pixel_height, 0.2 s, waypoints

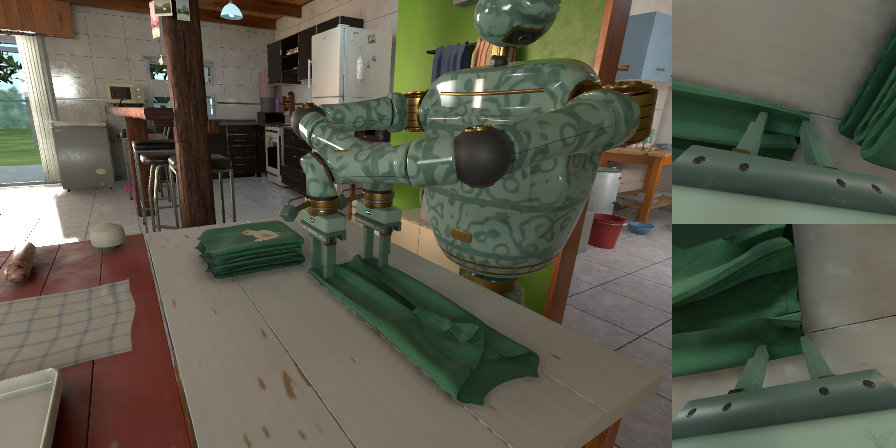R 95 314 789, 1 100 0, -50 1 87, 46. L -23 314 726, 1 100 0, -50 0 86, 46. Base. Camera 338, 1 29 96, 100 -2 0

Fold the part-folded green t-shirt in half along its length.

R374256023500500500500 L321267023500499500500 B500500500
